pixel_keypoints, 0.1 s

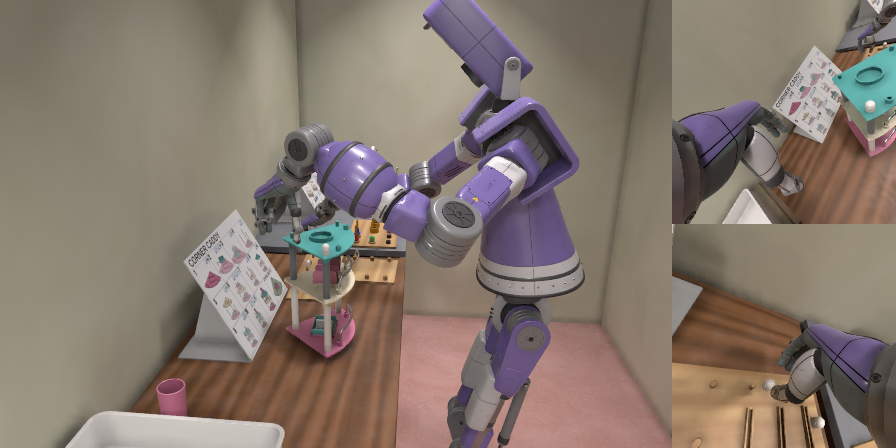R -96 87 1973, 1 95 31, -84 -16 51, 32, tips 15 23 125, 23 70 125, 7 70 126, -10 40 66. L -113 17 1186, 1 95 32, 74 21 -64, 76, tips 15 -1 124, 24 -92 125, 7 -92 125, -10 -41 66. Base. Camera 1566, -1 -95 -32

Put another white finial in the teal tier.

R470492502476544503466541501t500500500r500500500 L441425500461520498427503502t500500500i500500500m500500500r500500500 B500500500
